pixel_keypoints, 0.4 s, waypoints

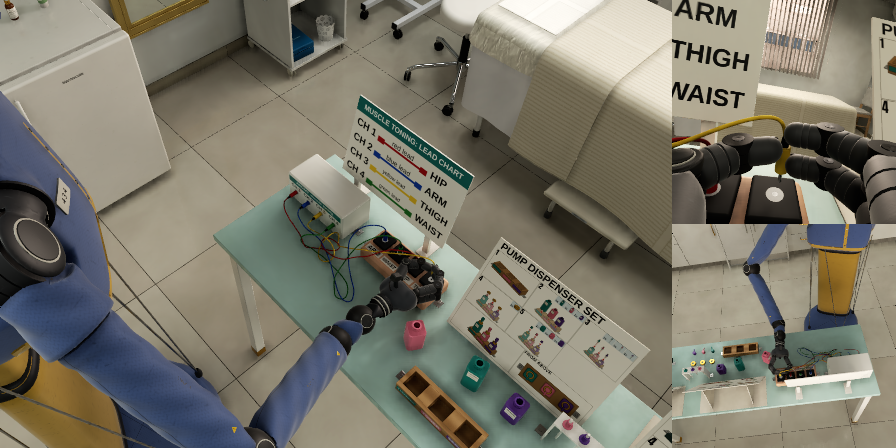R 271 123 1666, 79 -47 39, 61 55 -56, 1, tips 0 -13 159, 15 9 160, -15 12 161. Base. Camera 2337, 0 -60 -80

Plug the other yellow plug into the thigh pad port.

R564601503595565502598569505t500518488i500487492m500484491 B500500500
